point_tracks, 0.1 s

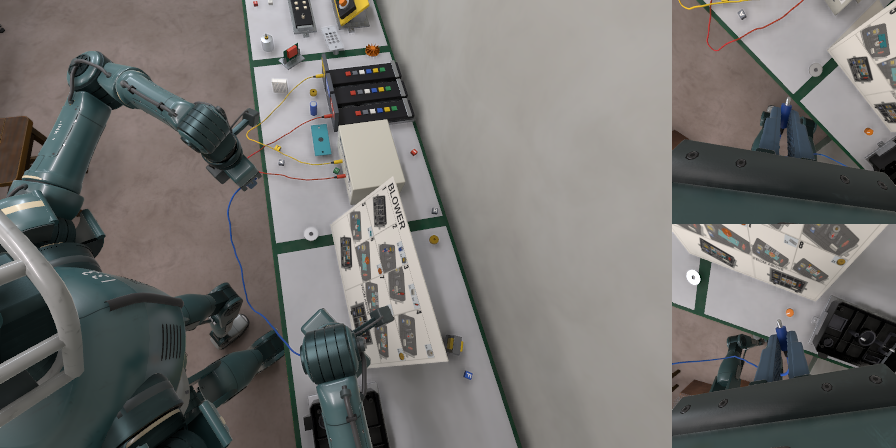R 5 215 603, 6 26 96, 69 68 -23, 10. L -193 -97 713, 8 26 96, 69 69 -24, 10. Base. Camera 948, 3 -35 -94
0: (333.9, 344.8, 0.487)
1: (332.4, 332.0, 0.606)
2: (343.6, 344.3, 0.599)
10: (225.6, 154.0, 0.597)
11: (251.8, 183.5, 0.710)
12: (243.4, 174.7, 0.717)
base: (0.000, 0.000, 0.000)

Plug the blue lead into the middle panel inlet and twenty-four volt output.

0: (333.8, 344.3, 0.487)
1: (334.1, 333.7, 0.605)
2: (341.6, 342.0, 0.601)
10: (225.6, 153.7, 0.598)
11: (250.3, 181.9, 0.711)
12: (244.7, 176.0, 0.716)
base: (0.011, 0.025, -0.012)
